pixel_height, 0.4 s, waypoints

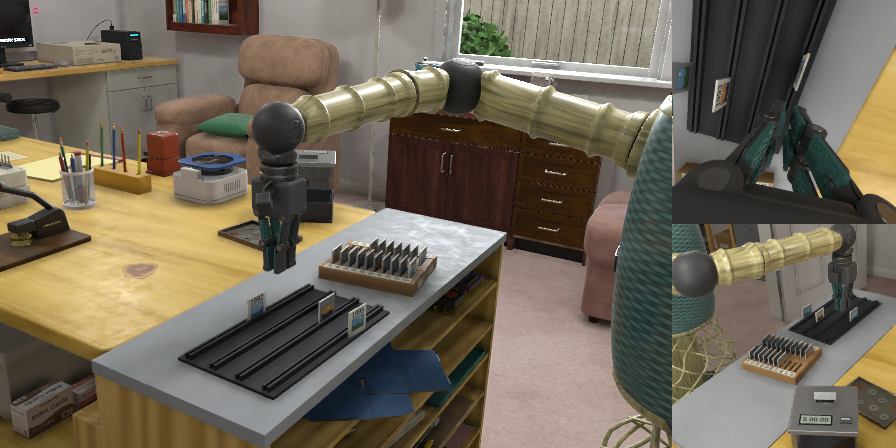R -86 448 1110, 1 100 0, -85 1 53, 10. Camera 550, 1 32 95, 100 -3 0

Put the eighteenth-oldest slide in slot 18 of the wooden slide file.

R258279079500502502500
